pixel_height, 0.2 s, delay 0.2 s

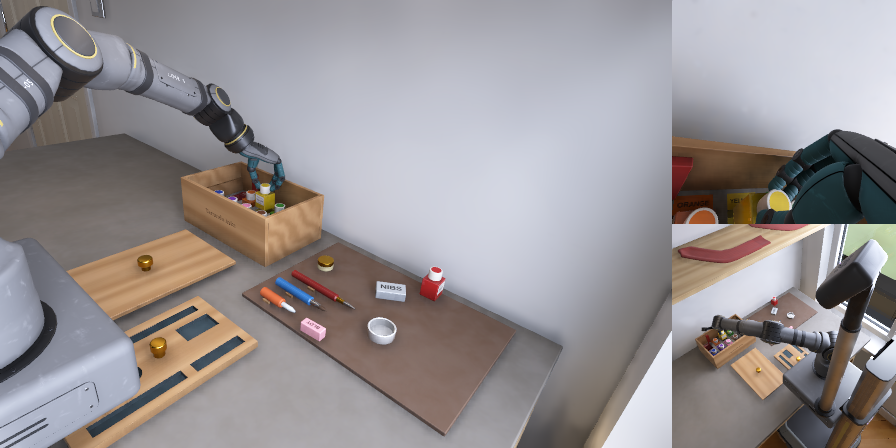R -128 372 883, -1 99 16, 99 -2 17, 16, tips 13 24 104, 17 52 105, 3 54 106. Base. Camera 472, 4 46 89, 100 -9 0

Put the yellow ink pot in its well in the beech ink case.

R264188089499500498485t500514495i500493498m501493497 B500500500
